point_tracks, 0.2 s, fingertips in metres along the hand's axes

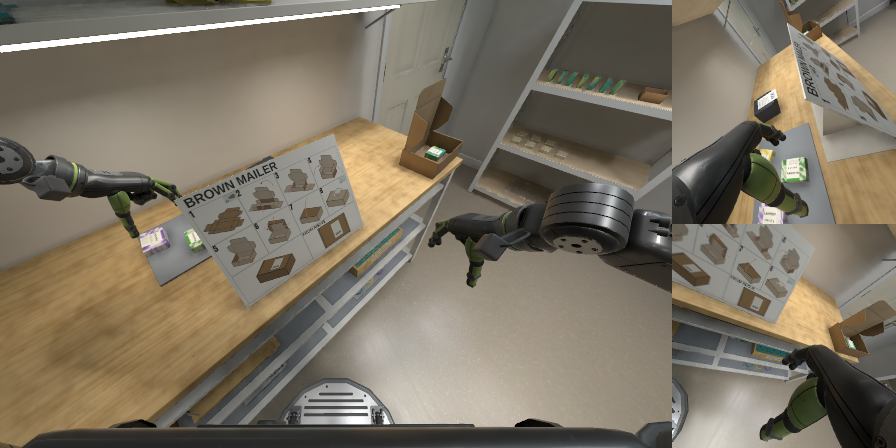R 237 72 457, 3 72 69, -34 -64 69, 91, tips 15 -6 124, 24 100 126, 6 99 125, -10 40 66, -21 40 59. L -404 -17 506, 5 68 73, -51 64 -57, 92, tips 15 7 125, 23 -100 126, 6 -100 125, -10 -40 66, -21 -39 60. Base. Head 0 48. Camera 1423, 0 -67 -74
0: (474.6, 214.3, 0.374)
1: (471.9, 280.7, 0.419)
2: (433.7, 239.5, 0.495)
3 thumb: (0.015, -0.006, 0.124)
4 index: (0.024, 0.100, 0.126)
5 middle: (0.006, 0.099, 0.125)
6 ring: (-0.010, 0.040, 0.066)
7 little: (-0.021, 0.040, 0.059)
10: (115.8, 170.3, 0.419)
11: (131.1, 232.2, 0.475)
12: (178.9, 201.1, 0.538)
13 thumb: (0.015, 0.007, 0.125)
14 index: (0.023, -0.100, 0.126)
15 middle: (0.006, -0.100, 0.125)
16 ring: (-0.010, -0.040, 0.066)
17 little: (-0.021, -0.039, 0.060)
base: (0.000, 0.000, 0.000)
head: (-0.002, 0.837)

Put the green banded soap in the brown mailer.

0: (474.6, 214.3, 0.374)
1: (471.8, 280.6, 0.419)
2: (433.7, 239.6, 0.495)
4 index: (0.023, 0.099, 0.125)
5 middle: (0.006, 0.100, 0.125)
10: (134.4, 174.2, 0.460)
11: (143.4, 228.7, 0.520)
12: (190.0, 203.2, 0.576)
13 thumb: (0.015, 0.006, 0.125)
